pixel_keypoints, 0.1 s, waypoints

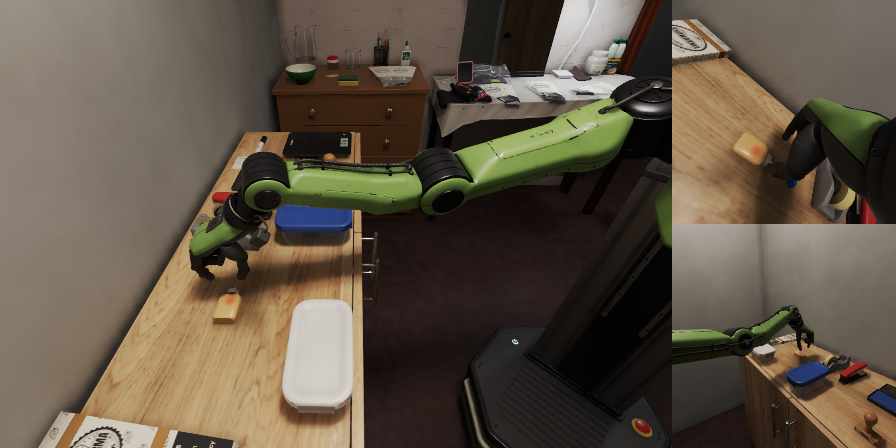R -202 92 621, 2 73 69, -100 2 1, 25, tips 15 19 124, 15 75 125, 6 44 74, -10 40 66. Camera 1327, -3 -77 -64

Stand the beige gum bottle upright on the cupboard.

R370505502400574502379575502t499500500i500500500m500500500r500500500
